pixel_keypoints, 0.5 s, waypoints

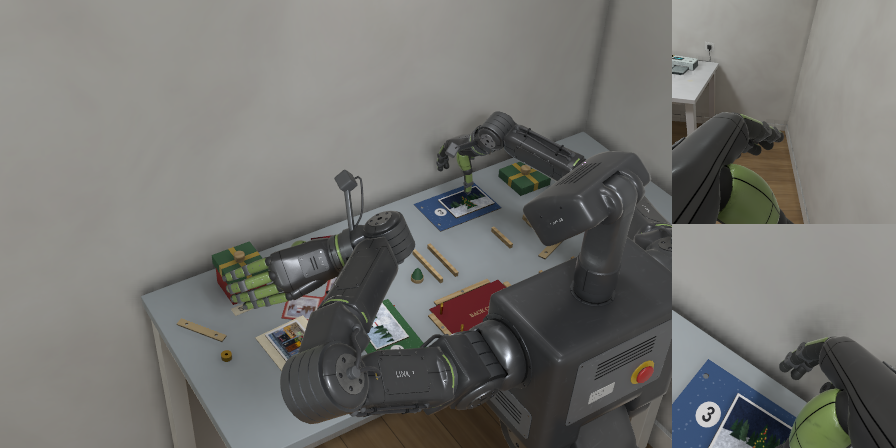R 278 -111 2258, 0 74 67, -50 -58 64, 82, tips 15 -1 124, 24 95 126, 6 96 125, -10 40 66, -22 39 60. L -119 70 1528, -60 16 78, 72 -30 62, 96, tips 15 12 123, 21 -106 124, 4 -106 125, -13 -107 122, -28 -104 102. Base. Camera 2250, 0 -77 -64

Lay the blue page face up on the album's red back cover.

R618367506628447503601411506t500499500i500500500m500501500r500500500l500500500 L467549499 B500500500
